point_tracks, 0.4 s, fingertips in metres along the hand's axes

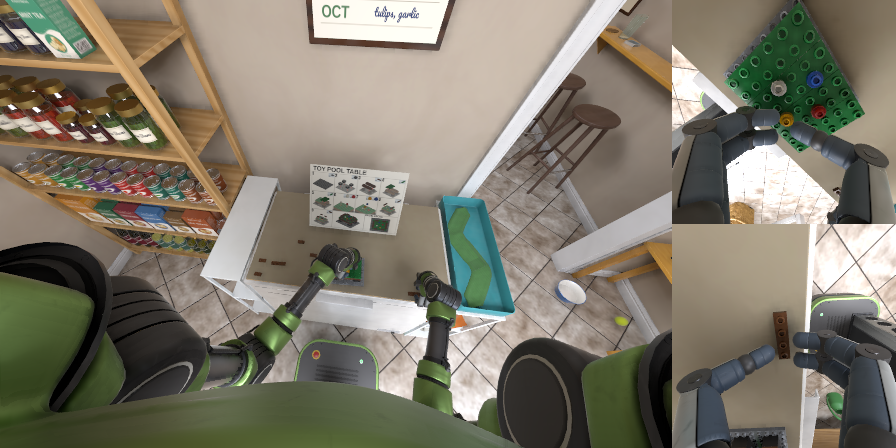R 329 278 899, 0 54 84, -8 84 -54, 17, tips 0 -18 130, 12 17 131, -12 16 131. L 46 191 910, 0 54 84, 78 -53 34, 11, tips 0 15 129, 12 -13 130, -12 -12 130. Base. Camera 946, 0 -54 -84
0: (427.2, 282.8, 0.798)
1: (416.4, 287.5, 0.909)
2: (417.5, 296.9, 0.889)
3 thumb: (0.000, -0.018, 0.130)
4 index: (0.012, 0.017, 0.131)
5 middle: (-0.012, 0.016, 0.131)
10: (347.8, 258.0, 0.809)
11: (349.2, 267.7, 0.915)
12: (343.5, 272.3, 0.905)
13 thumb: (0.000, 0.015, 0.129)
14 index: (0.012, -0.013, 0.130)
15 middle: (-0.012, -0.012, 0.130)
base: (0.000, 0.000, 0.000)

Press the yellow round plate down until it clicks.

4 index: (0.012, 0.017, 0.130)
10: (346.1, 260.1, 0.812)
11: (347.7, 269.5, 0.918)
12: (341.8, 274.2, 0.908)
13 thumb: (0.000, 0.014, 0.130)
14 index: (0.012, -0.014, 0.131)
15 middle: (-0.012, -0.013, 0.131)
